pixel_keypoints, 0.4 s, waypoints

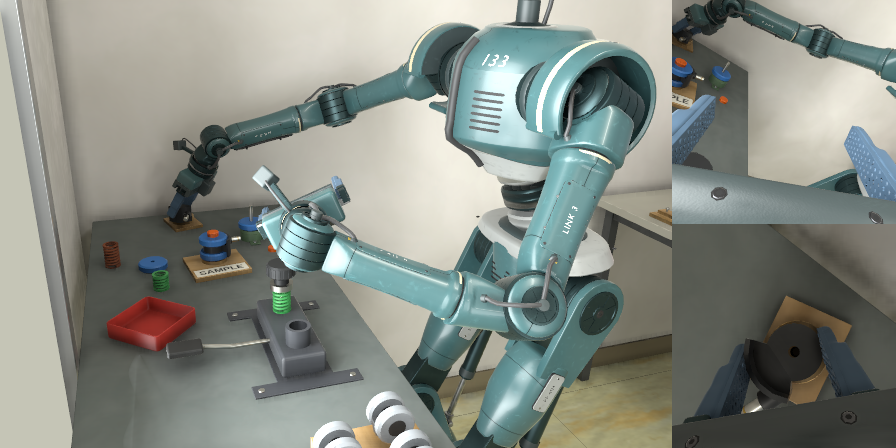R -387 -40 1543, -51 73 45, 32 -33 89, 56. L -54 -39 986, -7 -30 95, 91 -41 -6, 110. Base. Camera 574, 1 -93 -36

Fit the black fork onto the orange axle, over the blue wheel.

R373395486346459486358447482 L467495500 B500500500
